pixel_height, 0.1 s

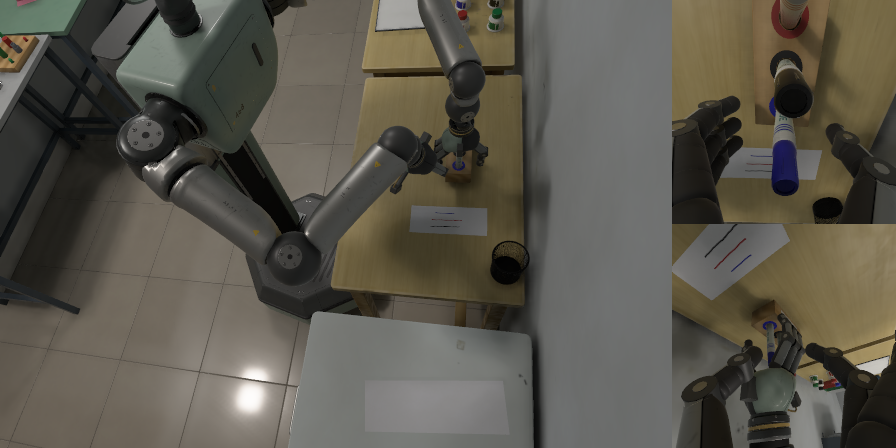R 36 983 648, 23 89 41, -80 -7 59, 44, tips 0 -32 145, 23 102 129, 0 30 146, -23 102 129. L 128 1092 716, 1 100 1, 99 -1 -17, 87, tips 0 53 145, 23 -51 147, 0 -52 147, -23 -52 147. Base. Camera 1180, -17 88 45, 98 19 0

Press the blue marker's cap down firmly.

R425162197500500500501t500500500i500500500m500500500r500500500 L459151130500500500501t500500500i500500500m500500500r500501500 B500500500
